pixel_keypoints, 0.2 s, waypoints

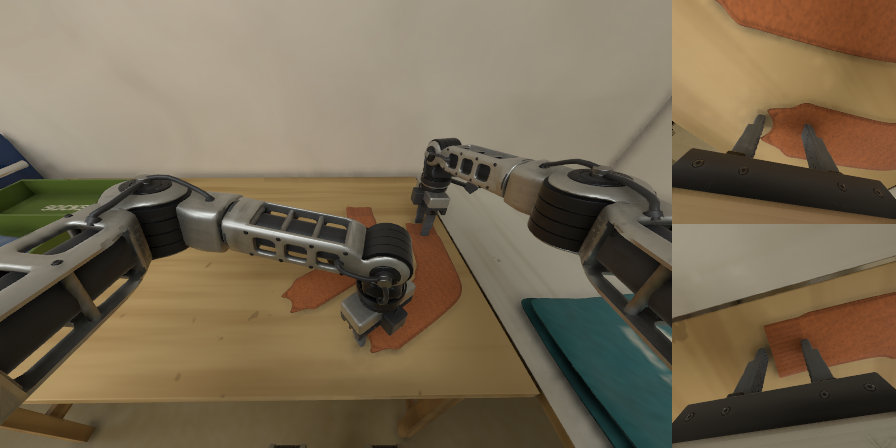R 244 4 636, 0 80 60, -1 60 -80, 46. L 69 192 413, 4 74 67, 83 -40 40, 52. Base. Head 0 40. Camera 1227, 0 -76 -64

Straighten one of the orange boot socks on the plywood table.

R595446500581493495587513506 L543601509549639502524668511 B500500500
